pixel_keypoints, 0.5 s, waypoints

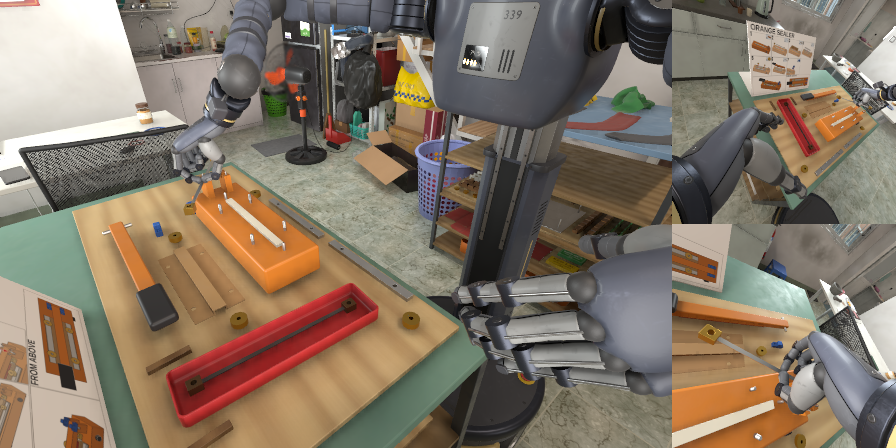R -266 -80 718, 3 84 55, -100 4 -2, 0, tips 18 38 106, 20 52 108, 6 44 67, -10 42 60, -22 41 54. L 153 38 278, -17 5 98, 92 -36 18, 96, tips 15 12 123, 21 -106 124, 4 -106 125, -13 -107 122, -28 -104 102. Base. Camera 441, -3 -84 -54

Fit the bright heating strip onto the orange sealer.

R398375438416463451403470434t501502499i501497498m500500500r500500500l501499499 L874605499754530500632616499 B500500500
